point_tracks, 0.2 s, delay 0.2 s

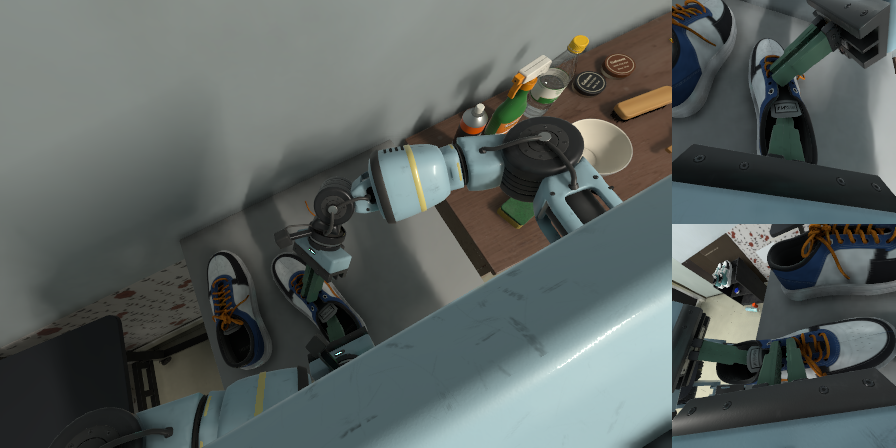R -53 138 643, -26 86 43, -64 -49 60, 9. L -6 195 627, -20 -34 92, 90 -44 3, 0. Base. Camera 744, -11 -33 -94
0: (323.0, 241.7, 0.591)
1: (313.1, 296.1, 0.634)
2: (304.6, 287.3, 0.651)
10: (346.2, 368.1, 0.517)
11: (336.6, 319.6, 0.628)
12: (327.5, 324.2, 0.627)
base: (0.000, 0.000, 0.000)

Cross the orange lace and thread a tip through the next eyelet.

0: (323.1, 243.1, 0.590)
1: (313.8, 298.0, 0.632)
2: (304.1, 287.9, 0.652)
10: (346.2, 368.0, 0.517)
11: (336.6, 319.6, 0.628)
12: (327.5, 324.2, 0.627)
